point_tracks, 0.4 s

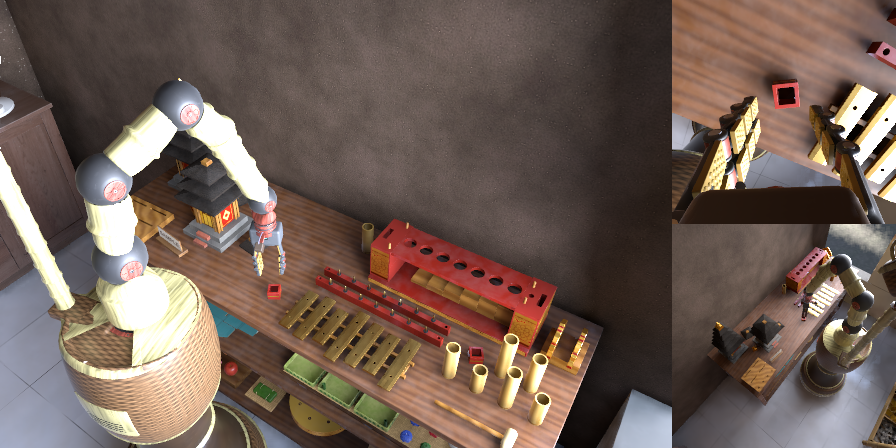R -206 136 1785, 1 74 67, 99 6 -8, 56. Base. Camera 1422, -2 -74 -67
0: (266.2, 238.9, 1.704)
1: (257.6, 265.6, 1.788)
2: (281.6, 267.3, 1.782)
base: (0.000, 0.000, 0.000)

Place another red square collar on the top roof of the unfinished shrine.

0: (268.6, 250.2, 1.729)
1: (260.2, 276.7, 1.811)
2: (284.0, 277.3, 1.807)
